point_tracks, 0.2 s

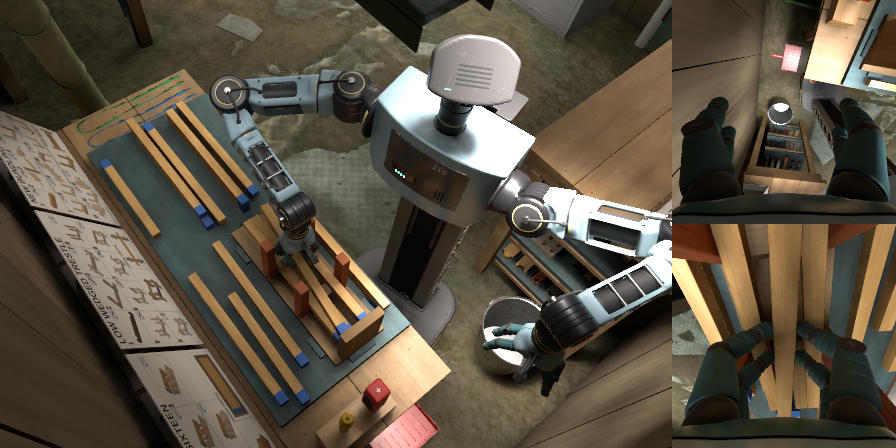R -101 80 1430, -6 49 87, -85 44 -31, 22, tips 19 -18 131, 19 20 131, -19 19 132, -19 -18 132. L 357 264 1072, -5 50 87, -75 -59 29, 112, tips 19 66 131, 19 -66 131, -19 -66 131, -19 66 131. Base. Camera 1414, 5 -49 -87
0: (295.7, 231.5, 1.326)
1: (302.8, 250.3, 1.436)
2: (288.8, 257.7, 1.424)
3: (0.019, -0.018, 0.131)
4: (0.019, 0.020, 0.131)
5: (-0.019, 0.019, 0.132)
6: (-0.019, -0.018, 0.132)
10: (543.7, 340.6, 0.968)
11: (491.7, 337.9, 1.091)
12: (549.9, 383.1, 1.052)
13: (0.019, 0.066, 0.131)
14: (0.019, -0.066, 0.131)
15: (-0.019, -0.066, 0.131)
16: (-0.019, 0.066, 0.131)
base: (0.000, 0.000, 0.000)

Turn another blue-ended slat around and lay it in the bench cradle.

0: (295.3, 231.5, 1.326)
1: (304.2, 249.5, 1.437)
2: (287.0, 258.6, 1.422)
3: (0.019, -0.024, 0.131)
4: (0.019, 0.026, 0.131)
5: (-0.019, 0.025, 0.131)
6: (-0.019, -0.024, 0.131)
10: (543.5, 340.7, 0.967)
11: (491.6, 337.9, 1.091)
12: (549.8, 383.1, 1.052)
